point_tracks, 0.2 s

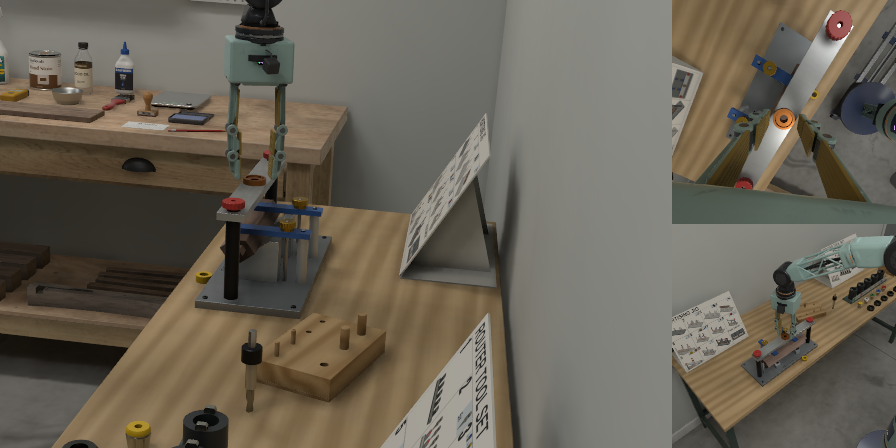R -155 -112 1938, -6 95 30, -97 2 -25, 56. Camera 1558, 6 -95 -30
0: (256.2, 102.0, 1.902)
1: (273.6, 164.0, 1.948)
2: (234.3, 164.2, 1.929)

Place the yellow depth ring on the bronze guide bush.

0: (252.9, 95.3, 1.893)
1: (270.0, 157.3, 1.942)
2: (231.3, 158.4, 1.916)
